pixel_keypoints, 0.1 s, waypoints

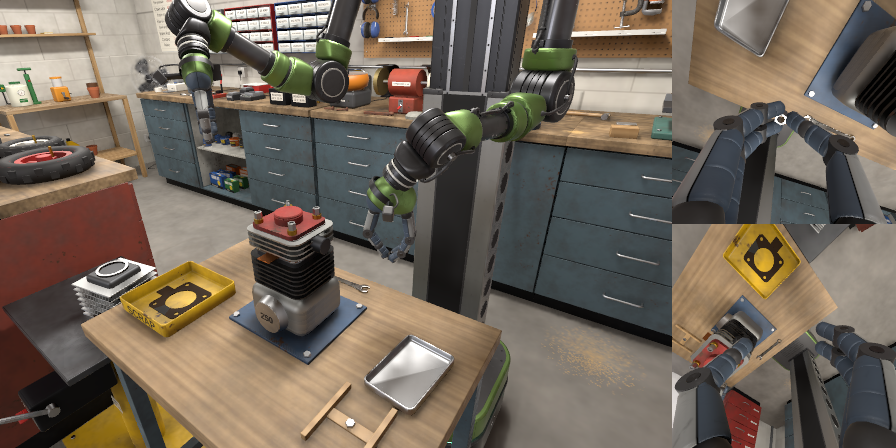R -274 -198 830, 4 90 44, -28 -41 87, 70, tips 0 -45 145, 12 43 147, -12 43 146. L 105 53 755, 4 90 44, -96 -9 27, 1, tips 0 10 145, 12 -8 147, -12 -8 147. Base. Camera 549, -4 -90 -44

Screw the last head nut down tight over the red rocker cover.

R360264494371361491371348498t500500500i500500500m500500500 L554446494549531494557533496t500493497i500507497m500507497 B500500500
